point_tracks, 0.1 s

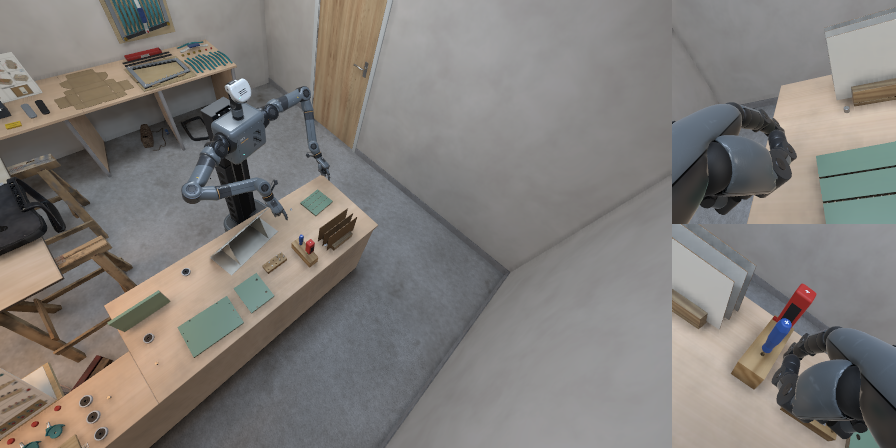R -351 -67 1705, -15 40 90, 68 70 -20, 0, tips 35 77 95, 29 110 121, 6 40 65, -13 37 60. L -104 -354 2059, -17 79 59, -92 -34 19, 0, tips 36 -77 95, 30 -110 121, 6 -40 65, -13 -38 59. Base. Camera 1700, 13 -54 -83
0: (276.6, 202.7, 1.596)
1: (276.3, 210.8, 1.707)
2: (278.4, 213.1, 1.703)
3: (0.035, 0.077, 0.095)
4: (0.029, 0.110, 0.121)
5: (0.006, 0.040, 0.065)
6: (-0.013, 0.037, 0.060)
10: (323.3, 159.9, 1.988)
11: (319.7, 174.5, 2.061)
12: (322.2, 175.3, 2.057)
13: (0.036, -0.077, 0.095)
14: (0.030, -0.110, 0.121)
15: (0.006, -0.040, 0.065)
16: (-0.013, -0.038, 0.059)
base: (0.000, 0.000, 0.000)

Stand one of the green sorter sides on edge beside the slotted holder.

0: (279.8, 196.4, 1.644)
1: (279.6, 205.3, 1.753)
2: (281.7, 207.4, 1.749)
4: (0.029, 0.109, 0.121)
6: (-0.013, 0.037, 0.059)
10: (323.3, 160.9, 2.008)
11: (319.7, 175.3, 2.081)
12: (322.2, 176.1, 2.077)
13: (0.035, -0.077, 0.096)
14: (0.029, -0.109, 0.121)
16: (-0.013, -0.037, 0.060)
